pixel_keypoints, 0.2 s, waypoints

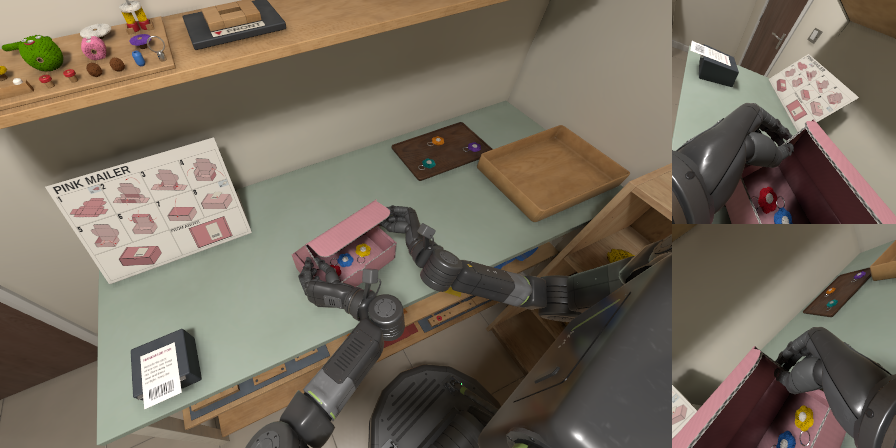R 113 -19 849, -82 -17 55, 48 -72 50, 0, tips 17 41 123, 22 56 126, 5 55 128, -12 51 121, -27 60 109. L -51 93 775, -26 -55 79, 96 -25 14, 0, tips 17 -42 123, 22 -58 128, 4 -56 126, -13 -52 121, -27 -50 109. Base. Camera 1640, -4 -59 -80

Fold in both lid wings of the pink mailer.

R587510515541503513545492518t501518492i498486494m500489495r500499499 L492621515484565514476568514t502480491i498520493m500508497r500501499l500499500 B500500500
